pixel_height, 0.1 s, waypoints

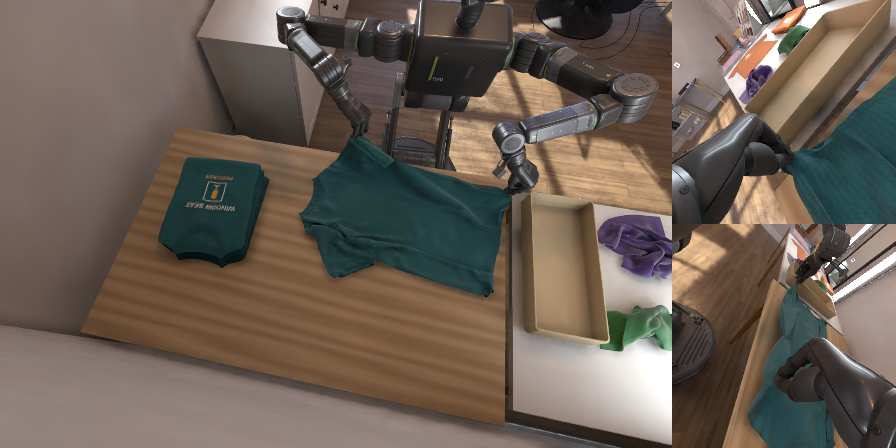R 59 923 745, -4 99 -10, 89 -1 -46, 0, tips 14 44 124, 22 49 125, 8 53 128, -13 47 122, -28 49 109. L 552 976 540, 0 100 0, -87 0 49, 0, tips 12 -45 124, 21 -47 125, 2 -51 126, -12 -47 122, -27 -49 109. Base. Camera 1070, -1 92 40, 100 1 0

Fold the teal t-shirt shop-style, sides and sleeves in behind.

R355129161498498501501t506535480i497479489m497486492r500500500l500500500 L513189113500502500501t508465481i498520490m503511494r500500500l500500500 B500500500
